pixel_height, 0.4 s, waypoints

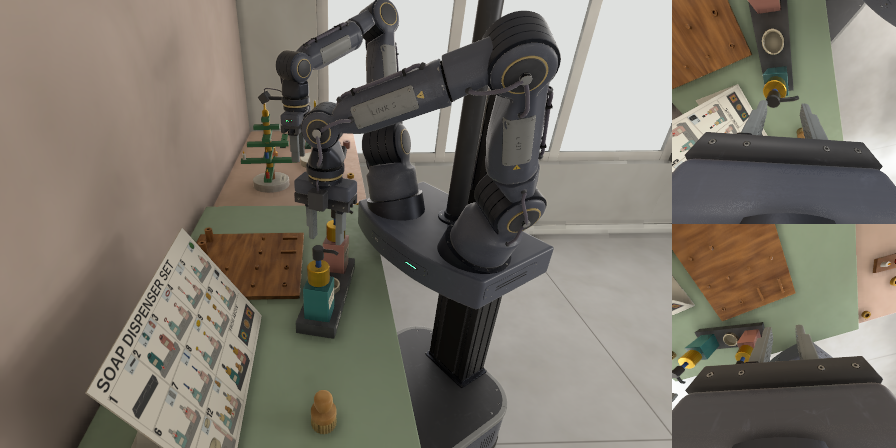R -101 391 1041, 0 100 0, 23 0 97, 33. L -19 431 698, 0 100 1, 92 0 -40, 47. Base. Camera 672, 0 50 86, 100 0 0

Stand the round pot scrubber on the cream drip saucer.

R297154281500500500500 L324300192499458500500 B500500500
